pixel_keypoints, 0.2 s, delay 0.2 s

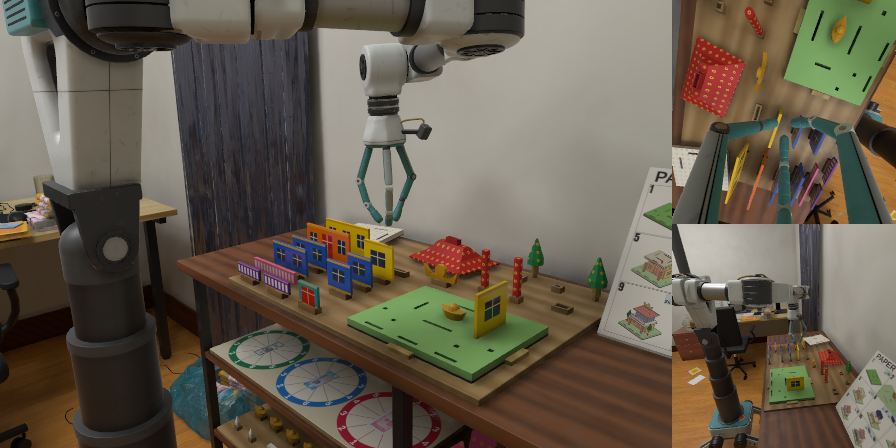R 103 -13 1076, 7 96 27, -87 19 -46, 23, tips 0 -17 199, 15 9 200, -15 9 200. Base. Camera 432, -4 -97 -26

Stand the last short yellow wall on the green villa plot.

R537422536548503541532511533t500500500i500500500m500500500
